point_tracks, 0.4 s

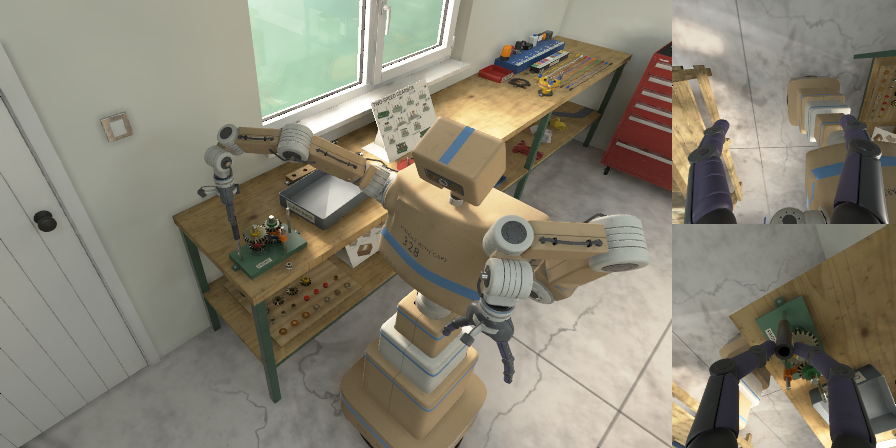R -345 -18 1415, 1 75 66, -22 -65 73, 17, tips 0 -16 146, 0 17 146. L 293 269 881, 0 75 66, -68 -49 55, 126, tips 0 75 146, 0 -74 147. Base. Camera 1151, 0 -75 -66
0: (225.4, 188.9, 1.335)
1: (232.2, 221.2, 1.401)
2: (231.7, 214.2, 1.428)
3: (0.000, -0.016, 0.146)
4: (0.000, 0.017, 0.146)
10: (489.7, 317.6, 0.802)
11: (446.6, 330.2, 0.921)
12: (507.2, 376.1, 0.841)
13: (0.000, 0.075, 0.146)
14: (0.000, -0.074, 0.147)
base: (0.000, 0.000, 0.000)

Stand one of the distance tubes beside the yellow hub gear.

0: (227.5, 200.0, 1.364)
1: (234.1, 229.5, 1.436)
2: (233.8, 225.3, 1.452)
3: (0.000, -0.006, 0.142)
4: (0.000, 0.002, 0.140)
10: (489.6, 317.6, 0.802)
11: (446.6, 330.3, 0.921)
12: (507.2, 376.2, 0.841)
